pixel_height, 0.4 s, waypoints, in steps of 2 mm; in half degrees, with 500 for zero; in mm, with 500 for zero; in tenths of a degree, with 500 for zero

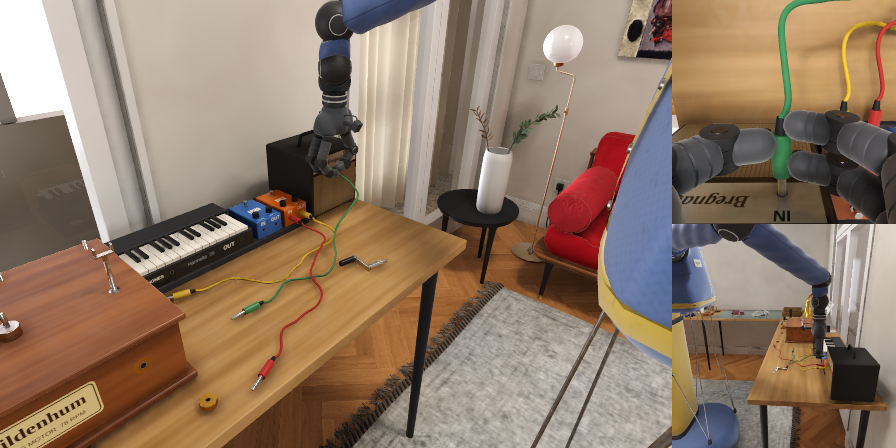R -5 428 1066, -1 100 2, -73 1 -69, 6, tips 0 -17 159, 15 9 161, -15 14 161. Base. Camera 1355, 0 48 88, 100 0 0

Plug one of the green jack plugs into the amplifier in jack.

R331172464500500500494t500505498i500496498m500496498 B500500500
